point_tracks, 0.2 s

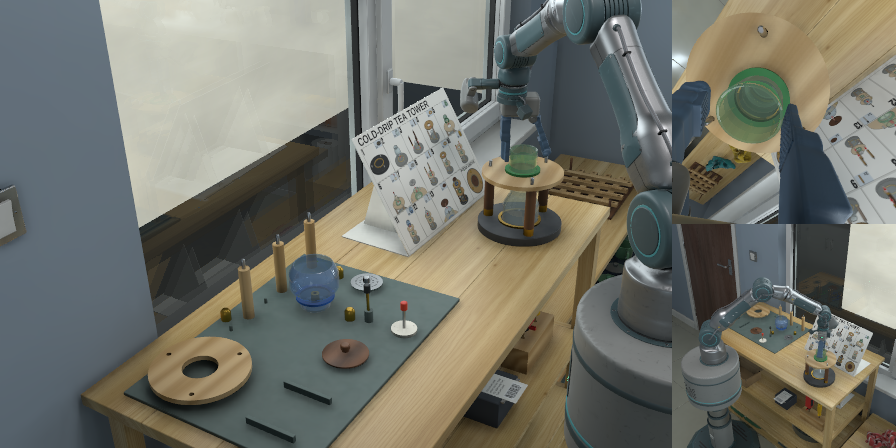R 405 -162 1908, 4 88 47, -100 0 9, 76. Base. Camera 946, -4 -89 -46
0: (510.7, 105.1, 1.852)
1: (528.3, 153.7, 1.904)
2: (486.8, 153.8, 1.912)
base: (0.000, 0.000, 0.000)

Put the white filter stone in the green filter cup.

0: (510.9, 98.1, 1.843)
1: (528.6, 147.1, 1.895)
2: (486.9, 147.3, 1.903)
